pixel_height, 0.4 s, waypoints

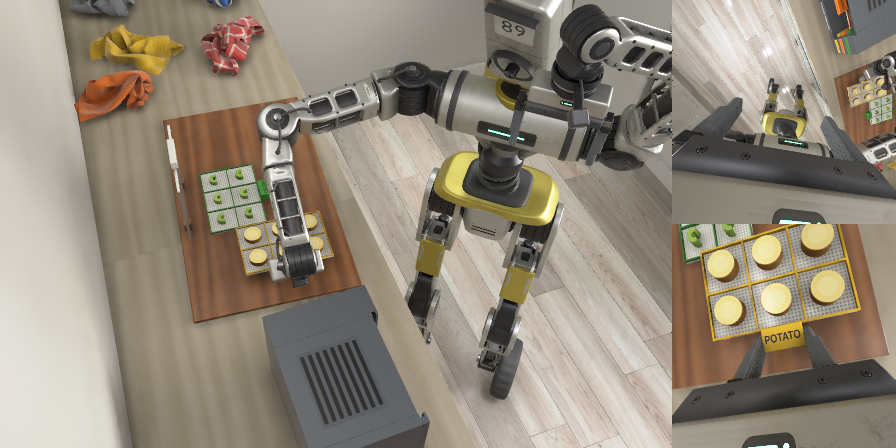R -105 1272 897, -14 85 51, 96 0 26, 51. L 336 765 775, 0 100 0, -93 0 38, 110. Base. Camera 1330, 0 78 63, 100 0 0

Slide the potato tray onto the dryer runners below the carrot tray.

R330261062501450500488 L551145565 B500500500
